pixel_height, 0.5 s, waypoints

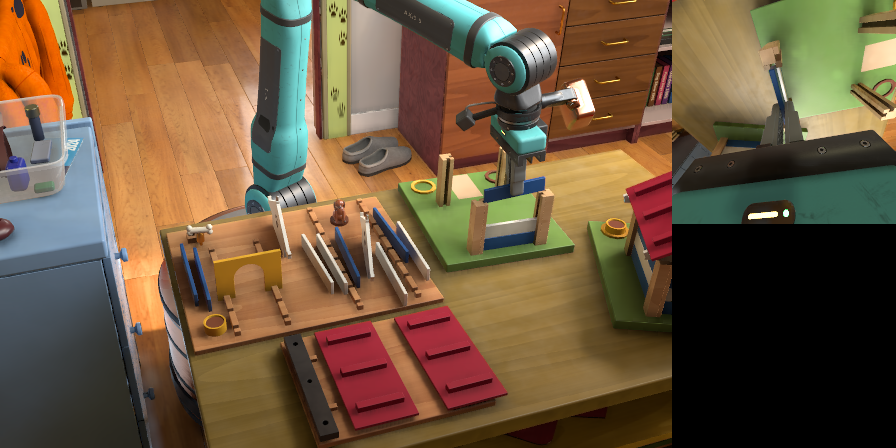R 294 694 1134, 8 100 2, -24 0 97, 5. Camera 839, 0 56 83, 100 1 0

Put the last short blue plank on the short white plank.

R512192130498500507495
